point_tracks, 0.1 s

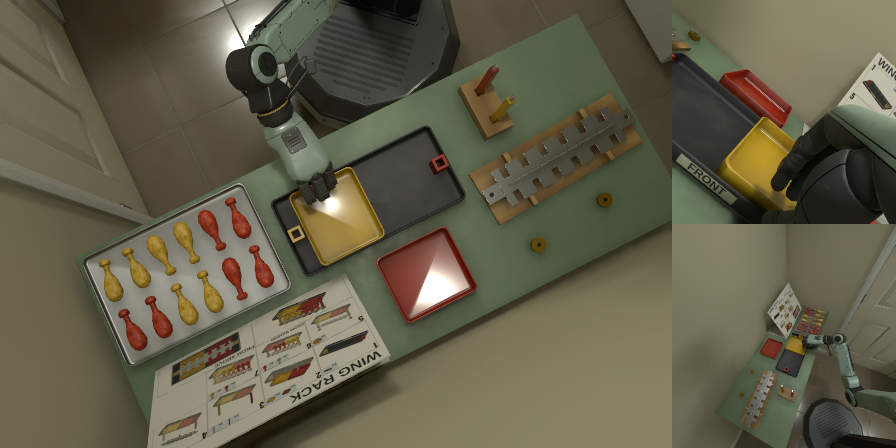R -33 -90 1158, 13 38 91, 49 78 -40, 21, tips 20 36 148, 27 75 150, 6 76 150, -17 77 145. Base. Camera 2028, -1 -12 -99
0: (307.1, 146.6, 1.048)
1: (313.1, 169.6, 1.166)
2: (323.0, 185.0, 1.150)
3: (0.020, 0.036, 0.148)
4: (0.027, 0.075, 0.150)
5: (0.006, 0.076, 0.150)
6: (-0.017, 0.077, 0.145)
base: (0.000, 0.000, 0.000)

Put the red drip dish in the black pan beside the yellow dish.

0: (306.9, 145.8, 1.042)
1: (311.6, 167.0, 1.162)
2: (324.1, 186.4, 1.142)
3: (0.020, 0.031, 0.148)
4: (0.027, 0.081, 0.150)
5: (0.006, 0.081, 0.150)
6: (-0.017, 0.082, 0.145)
